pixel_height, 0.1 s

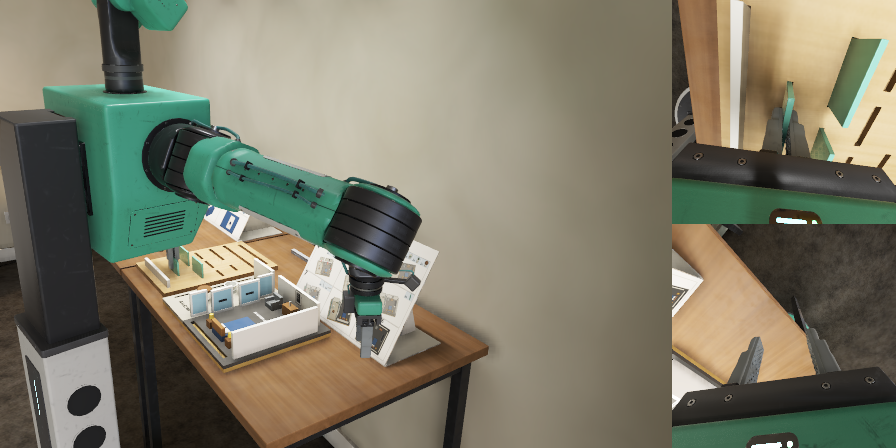R 75 603 988, 0 100 0, 10 0 -99, 52. L -486 715 1606, 0 100 0, 81 0 59, 5. Base. Camera 757, 1 33 94, 100 -3 0

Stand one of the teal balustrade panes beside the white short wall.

R362342154 L173259054500500500495 B500500500
